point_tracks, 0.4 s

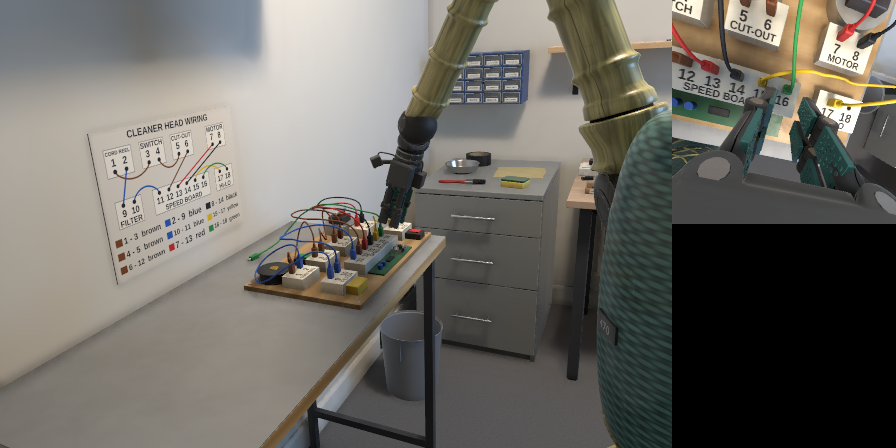R 137 -20 1341, -20 87 45, 46 -33 83, 27. Camera 499, -6 -95 -31
0: (404.1, 169.5, 1.286)
1: (387.9, 217.9, 1.321)
2: (395.2, 211.7, 1.360)

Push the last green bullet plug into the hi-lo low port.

0: (396.0, 132.1, 1.261)
1: (386.8, 184.6, 1.290)
2: (398.3, 179.5, 1.326)
